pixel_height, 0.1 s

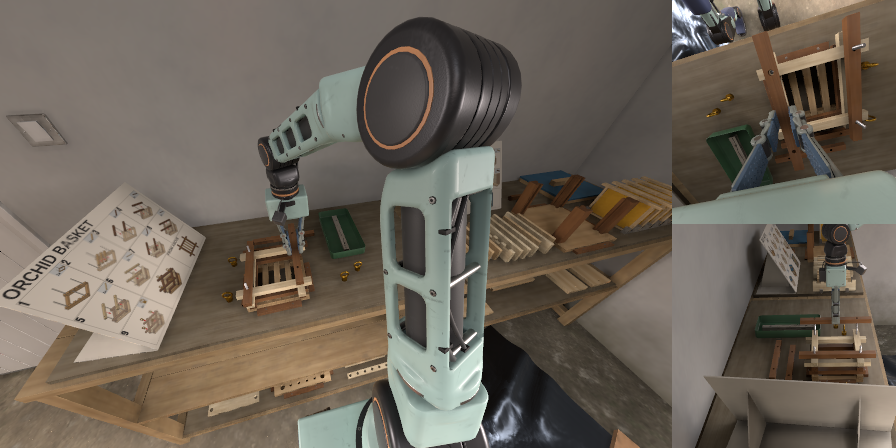R -120 461 453, -1 100 0, -97 -1 -25, 19. Base. Camera 630, 0 64 77, 100 0 0

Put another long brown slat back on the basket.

R293246168500500500481
